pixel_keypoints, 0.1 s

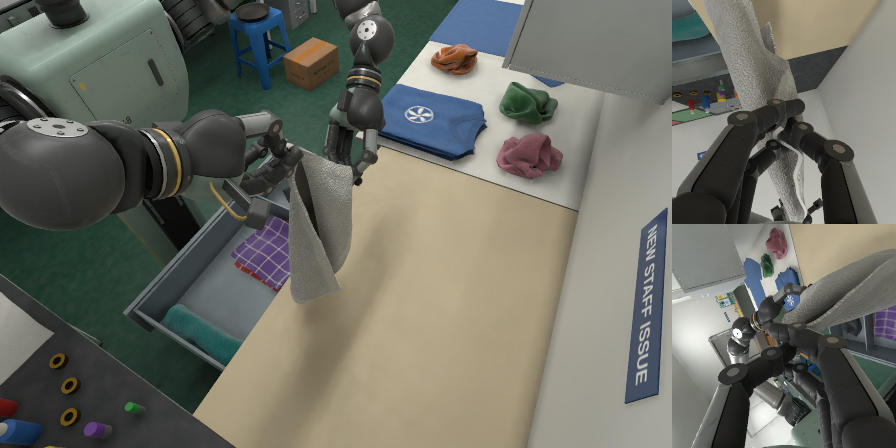R -69 -93 439, 53 -25 81, -41 76 51, 0, tips 0 3 139, 23 -6 141, 0 19 150, -23 -4 141. L 18 -82 621, -19 98 5, 80 18 -58, 0, tips 0 6 144, 23 10 141, 0 -10 149, -23 10 141. Base. Camera 1592, -4 -59 -81

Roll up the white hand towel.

R359398512449379501443399502t500511493i500500500m500476491r500500500 L521315495517420498508419499t500478486i500501500m500521491r500501499 B500500500
